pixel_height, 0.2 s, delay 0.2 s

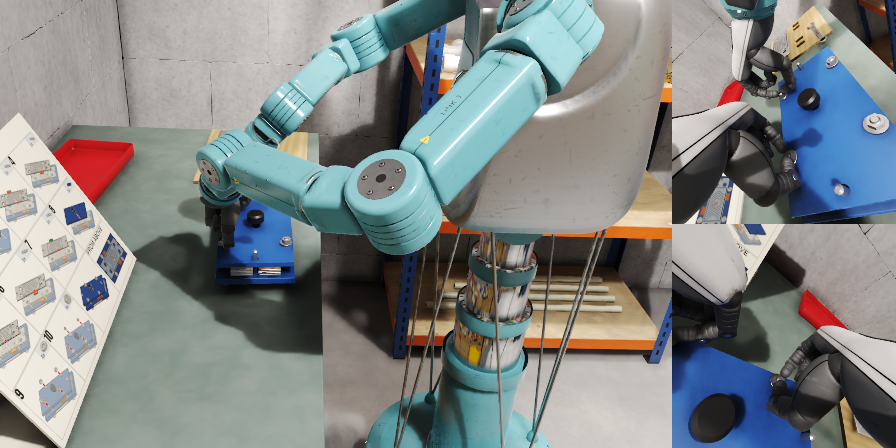R -169 576 1083, 0 100 0, -97 0 24, 1, tips 18 34 106, 18 57 108, 6 44 70. L -160 576 955, 0 100 0, 41 0 -91, 1, tips 18 -34 106, 18 -58 108, 6 -43 70. Base. Camera 635, 2 49 87, 100 -5 0

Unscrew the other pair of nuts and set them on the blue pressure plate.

R226206058501413499499t501520488i504480486m500500496 L223242059499435500499t503478487i505521485m500500496 B500500500
